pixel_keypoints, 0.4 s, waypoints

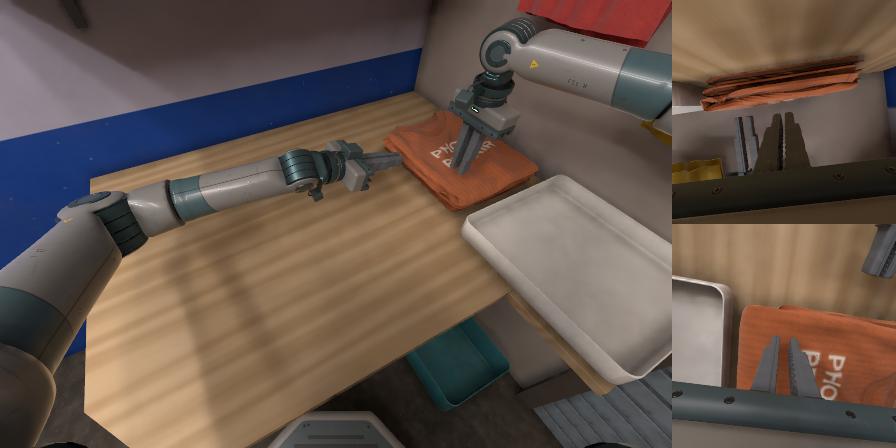R 292 -137 696, 1 61 79, -49 -69 54, 14. L 143 -156 711, 84 -20 50, -49 -67 55, 5. Base. Head 0 50. Camera 1349, 0 -64 -77

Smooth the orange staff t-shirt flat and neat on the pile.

R667336521652407522642396521 L518409500554397503562407497 B500500500
